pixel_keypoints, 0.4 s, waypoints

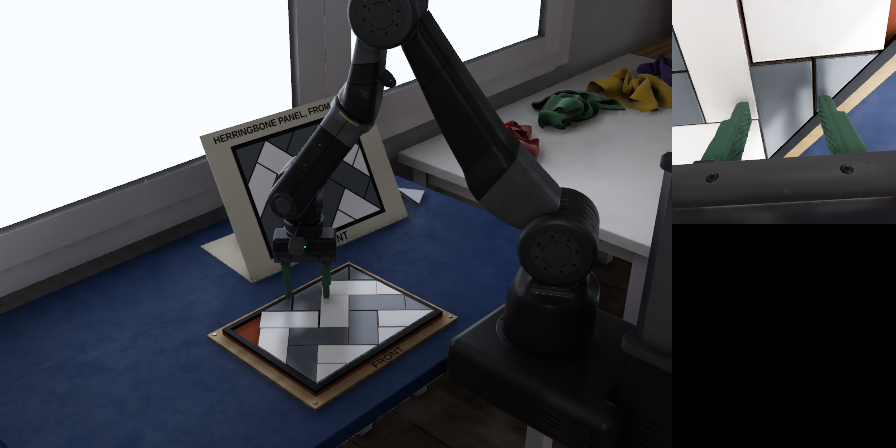R -53 122 1597, 3 88 47, -100 1 4, 58. Base. Camera 903, -1 -88 -47

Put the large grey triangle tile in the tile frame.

R501473536522563526483550544 B500500500
